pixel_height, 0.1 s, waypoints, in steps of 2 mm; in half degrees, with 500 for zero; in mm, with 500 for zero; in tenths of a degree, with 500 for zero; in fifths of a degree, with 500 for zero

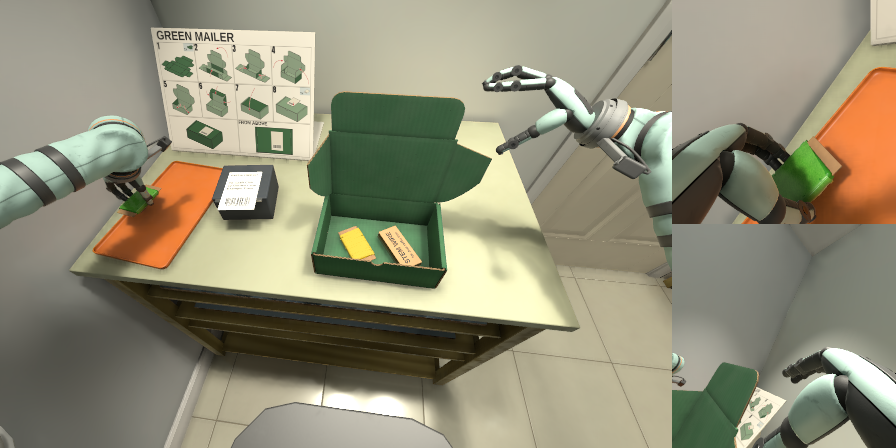R 241 241 388, -85 49 20, -34 -79 51, 81, tips 12 -11 103, 18 86 105, 3 89 105. L -458 458 434, 0 100 0, 95 0 -31, 44, tips 13 -11 105, 18 -67 105, 4 -68 105. Base. Head 7 43. Camera 1329, -2 79 61, 100 2 0

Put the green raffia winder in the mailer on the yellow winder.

R496116544500500499499t500500500i500503499m500499500 L135185461500535500486t501489499i500508499m500504499 B500501500
